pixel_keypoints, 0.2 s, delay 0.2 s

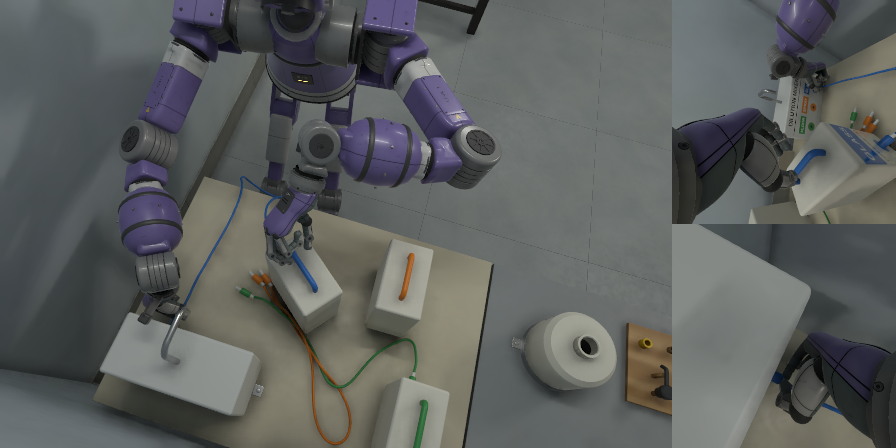R -359 215 1000, 36 62 70, -86 -7 51, 0, tips 17 38 106, 19 54 108, 6 45 63, -10 42 56. L -76 51 842, 24 76 61, 83 -48 27, 31, tips 15 -24 124, 24 -70 125, 6 -70 125, -10 -40 66. Base. Camera 1840, 5 -41 -91

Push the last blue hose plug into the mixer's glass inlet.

R308596498348637495339633501t500489502i499513499m500499508r500497509 L444485521476544520452566519t500500500i500500500m500500500r500500501 B500500500
